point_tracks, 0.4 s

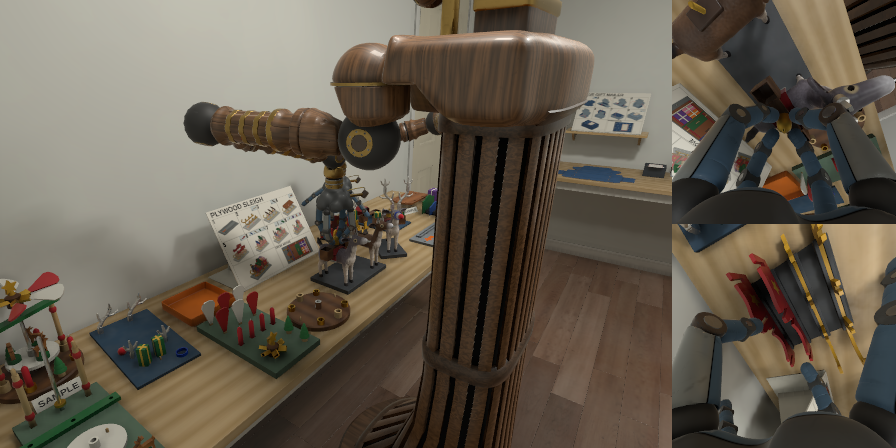R -5 -51 1813, -10 90 42, -21 40 -89, 86, tips 0 -53 179, 146 0 157, 0 52 179, -146 0 157. L -2 47 1377, 2 94 35, 90 14 -42, 28, tips 0 24 179, 24 0 179, 0 -24 179, -24 0 179. Base. Camera 711, -2 -93 -35
0: (336.5, 186.6, 1.763)
1: (336.3, 207.4, 1.861)
2: (331.3, 216.1, 1.766)
3: (0.000, -0.053, 0.179)
4: (0.146, 0.000, 0.157)
5: (0.000, 0.052, 0.179)
6: (-0.146, 0.000, 0.157)
10: (333.6, 203.3, 1.335)
11: (340.7, 237.8, 1.367)
12: (328.0, 235.6, 1.387)
13: (0.000, 0.024, 0.179)
14: (0.024, 0.000, 0.179)
15: (0.000, -0.024, 0.179)
16: (-0.024, 0.000, 0.179)
base: (0.000, 0.000, 0.000)

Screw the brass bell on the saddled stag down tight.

0: (336.5, 186.8, 1.763)
1: (336.4, 207.5, 1.861)
2: (331.3, 216.3, 1.766)
5: (0.000, 0.053, 0.179)
10: (333.9, 203.5, 1.334)
11: (341.3, 236.2, 1.382)
12: (327.4, 237.6, 1.371)
13: (0.000, 0.025, 0.179)
